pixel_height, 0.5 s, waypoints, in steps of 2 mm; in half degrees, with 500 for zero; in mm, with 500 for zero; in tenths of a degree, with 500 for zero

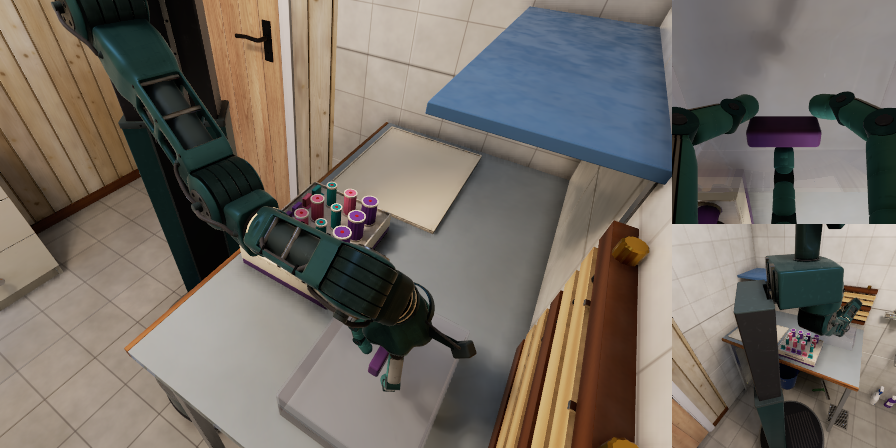R 98 536 271, 0 100 0, -89 0 -46, 48, tips 0 -32 152, 28 16 153, -28 16 152. Base. Camera 1468, 3 68 73, 100 -4 0

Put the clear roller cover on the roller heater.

R385356466500500500462t500512500i489494500m521488495 B500500500
